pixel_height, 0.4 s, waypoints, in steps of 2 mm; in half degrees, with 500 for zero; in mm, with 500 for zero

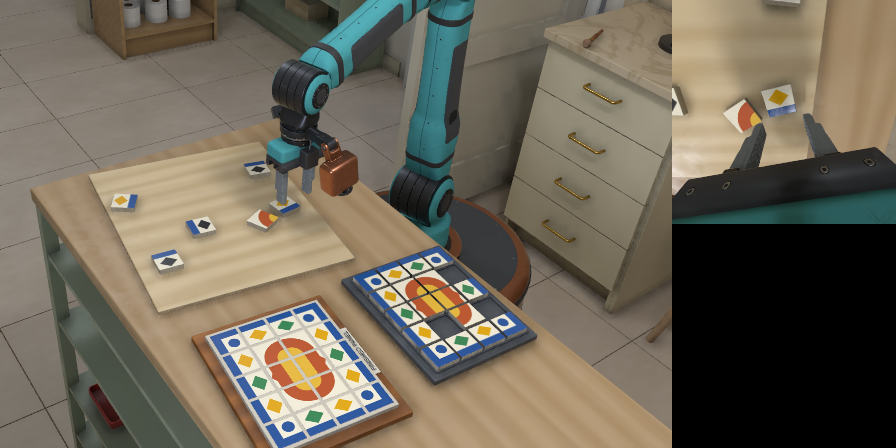R 0 902 1300, 0 100 -1, 74 0 67, 53. Camera 1824, 5 60 80, 100 -9 0

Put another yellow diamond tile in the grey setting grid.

R285190455501499500500
